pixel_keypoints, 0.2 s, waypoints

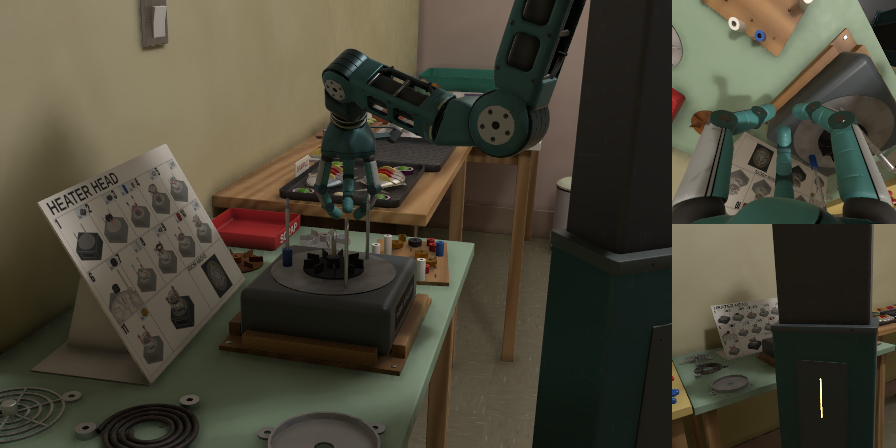R 19 -26 1312, -1 95 30, -3 30 -95, 24, tips 0 -21 152, 18 10 152, -18 10 152. Base. Camera 517, 1 -95 -30

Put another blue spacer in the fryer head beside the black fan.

R522384522523481519519490524t500501500i500500500m500500500 B500500500
